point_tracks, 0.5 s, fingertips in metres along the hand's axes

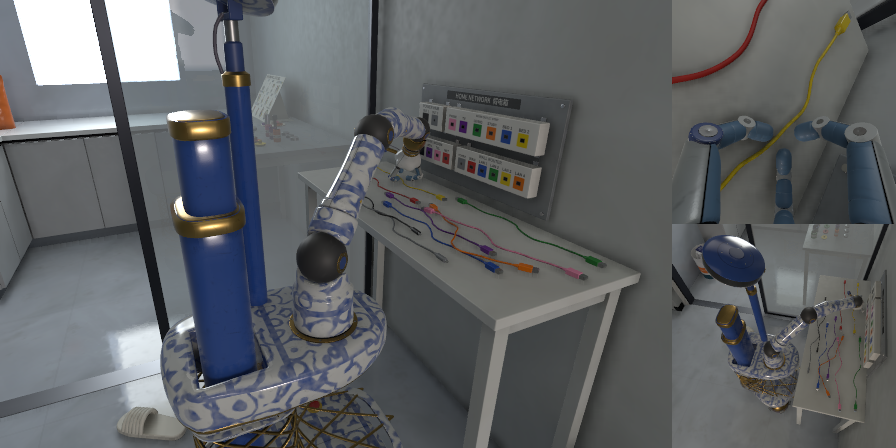R 240 -172 1513, -6 49 87, 81 -49 33, 27, tips 0 -22 133, 18 11 133, -19 11 133. Base. Camera 443, -1 -92 -39
0: (407.9, 155.1, 1.409)
1: (395.8, 178.8, 1.506)
2: (405.6, 173.0, 1.521)
3 thumb: (0.000, -0.022, 0.133)
4 index: (0.018, 0.011, 0.133)
5 middle: (-0.019, 0.011, 0.133)
base: (0.000, 0.000, 0.000)

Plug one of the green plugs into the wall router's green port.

0: (409.6, 148.1, 1.382)
1: (397.4, 172.7, 1.479)
2: (407.3, 166.8, 1.495)
3 thumb: (0.000, -0.021, 0.133)
4 index: (0.018, 0.010, 0.133)
5 middle: (-0.018, 0.010, 0.133)
